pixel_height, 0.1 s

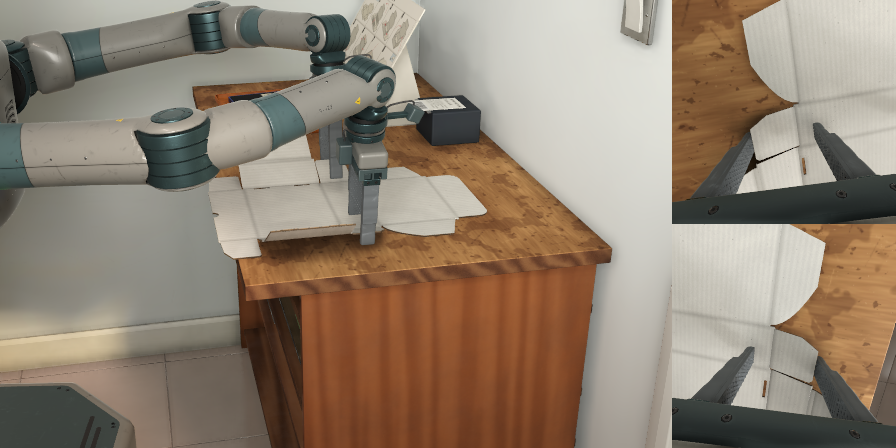R 41 656 1455, -3 99 14, 19 14 -97, 85. L -12 657 1723, 2 99 -14, 20 -14 -97, 84. Base. Camera 682, 0 41 91, 100 0 0

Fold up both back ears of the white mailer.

R358198061515500503499 L332153060485500497499 B500500500
